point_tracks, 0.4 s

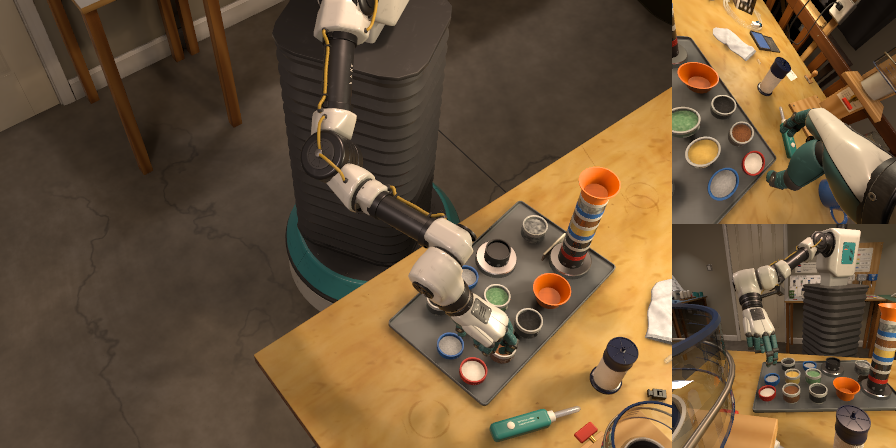R 278 218 1501, 3 58 82, 93 28 -24, 65, tips 15 8 124, 24 86 125, 6 89 125, -10 40 66, -21 39 59. Base. Camera 2257, -3 -58 -82
0: (489.3, 306.4, 1.403)
1: (459.7, 330.3, 1.511)
2: (503.1, 344.3, 1.491)
3: (0.015, 0.008, 0.124)
4: (0.024, 0.086, 0.125)
5: (0.006, 0.089, 0.125)
6: (-0.010, 0.040, 0.066)
7: (-0.021, 0.039, 0.059)
base: (0.000, 0.000, 0.000)

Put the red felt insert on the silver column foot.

0: (482.2, 325.3, 1.458)
1: (453.6, 346.9, 1.566)
2: (496.5, 361.1, 1.545)
3: (0.015, 0.007, 0.124)
4: (0.024, 0.088, 0.125)
5: (0.006, 0.088, 0.125)
6: (-0.010, 0.041, 0.066)
7: (-0.021, 0.039, 0.060)
base: (0.000, 0.000, 0.001)
